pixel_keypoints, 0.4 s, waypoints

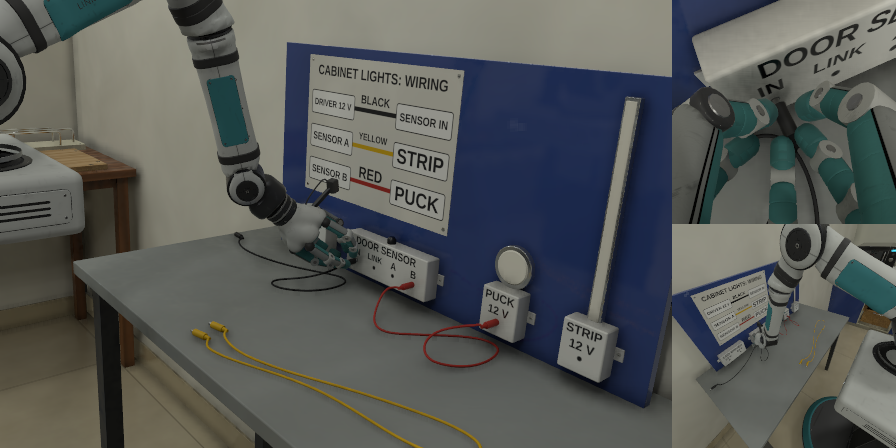R 10 65 1322, 69 56 45, -38 82 -43, 17, tips 0 -21 147, 25 -8 147, 10 12 151, -8 9 150, -25 -8 146. Base. Camera 1301, 5 -96 -29

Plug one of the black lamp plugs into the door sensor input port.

R463493502509536500505550505t500500500i500500500m490495496r511495495l500500500 B500500500
